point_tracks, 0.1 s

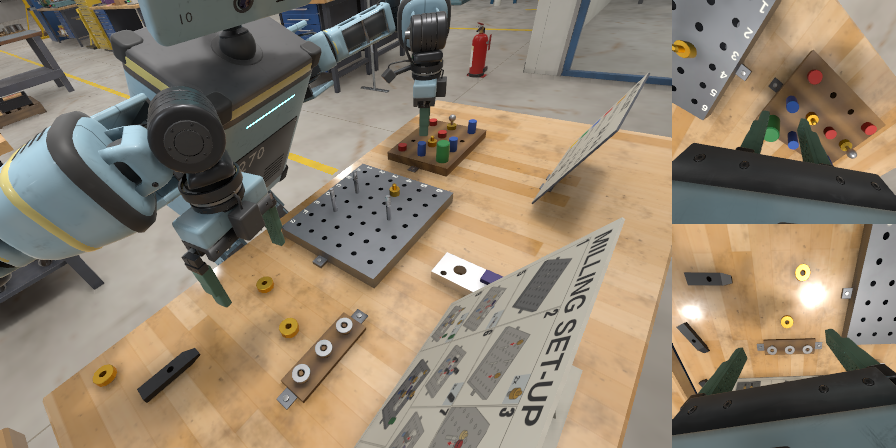R -120 58 476, 15 74 65, 49 -63 60, 110. L 219 -242 832, 14 74 65, 26 -67 70, 41. Base. Camera 508, -15 -74 -65
0: (218.2, 197.2, 0.397)
1: (218.0, 299.3, 0.437)
2: (277.6, 234.4, 0.515)
10: (425.2, 75.2, 0.753)
11: (424.4, 119.7, 0.853)
12: (422.6, 131.0, 0.810)
base: (0.000, 0.000, 0.000)

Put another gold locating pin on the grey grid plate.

0: (218.3, 197.3, 0.397)
1: (217.9, 299.4, 0.437)
2: (277.6, 234.5, 0.515)
10: (432.8, 73.5, 0.785)
11: (430.4, 116.4, 0.886)
12: (430.2, 127.2, 0.843)
